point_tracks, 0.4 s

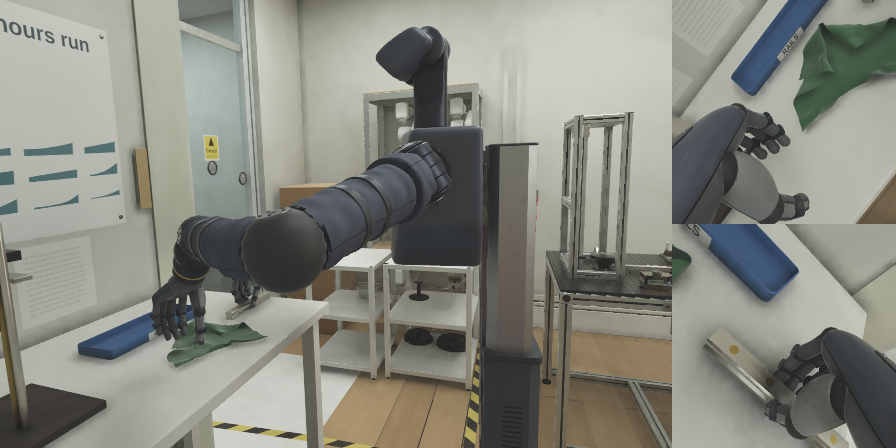R -261 229 1286, 3 99 14, -98 0 21, 19, tips 16 29 125, 22 64 126, 4 61 126, -12 59 122, -28 59 109. L -282 212 846, 9 99 10, 74 0 -68, 54, tips 15 -13 125, 21 -81 125, 4 -81 125, -13 -82 122, -28 -84 109. Base. Camera 421, -4 -99 -14
0: (243.6, 261.1, 1.269)
1: (252.3, 301.2, 1.282)
2: (240.0, 300.7, 1.290)
3: (0.016, 0.029, 0.125)
4: (0.022, 0.064, 0.126)
5: (0.004, 0.061, 0.126)
6: (-0.012, 0.059, 0.122)
7: (-0.028, 0.059, 0.109)
10: (181.6, 271.9, 0.834)
11: (199.2, 336.1, 0.821)
12: (179.7, 329.5, 0.871)
13: (0.015, -0.013, 0.125)
14: (0.021, -0.081, 0.125)
15: (0.004, -0.081, 0.125)
16: (-0.013, -0.082, 0.122)
17: (-0.028, -0.084, 0.109)
base: (0.000, 0.000, 0.000)

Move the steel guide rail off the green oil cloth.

0: (243.4, 260.8, 1.269)
1: (254.6, 301.0, 1.281)
2: (237.7, 300.4, 1.292)
3: (0.015, 0.021, 0.124)
4: (0.023, 0.073, 0.125)
5: (0.004, 0.071, 0.125)
6: (-0.012, 0.070, 0.122)
7: (-0.029, 0.071, 0.109)
10: (181.3, 274.1, 0.849)
11: (196.8, 337.8, 0.834)
12: (179.8, 330.2, 0.887)
16: (-0.013, -0.081, 0.122)
17: (-0.027, -0.083, 0.109)
